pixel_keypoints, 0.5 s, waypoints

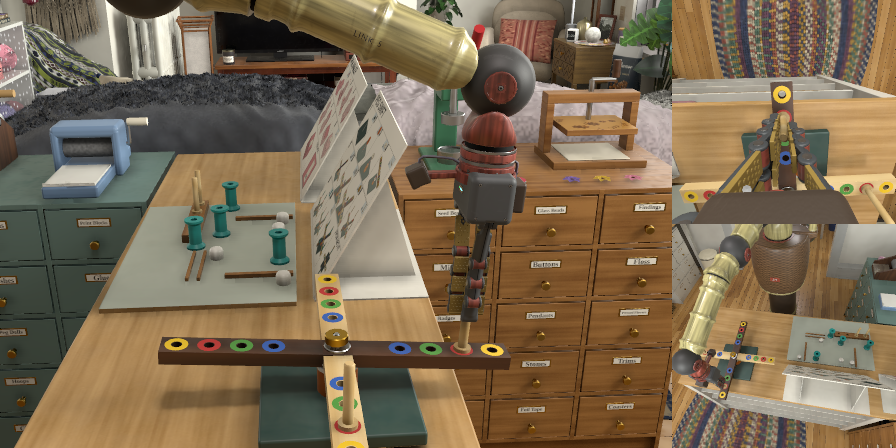R 165 99 935, -5 93 36, 6 36 -93, 8. Base. Camera 574, -1 -93 -37

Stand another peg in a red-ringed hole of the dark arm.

R641485500628613497631625505
